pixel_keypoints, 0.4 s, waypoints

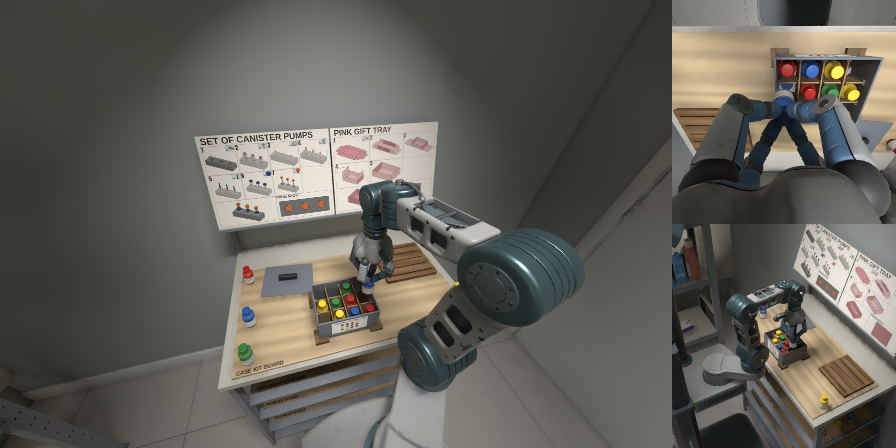R 99 149 663, 1 80 60, -85 -31 42, 17, tips 0 -18 156, 18 0 156, 0 18 156, -18 0 156. Base. Camera 705, 0 -80 -60

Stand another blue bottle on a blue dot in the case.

R534528500533575505527571496t500516491i474500484m500475485r525500485 B500500500
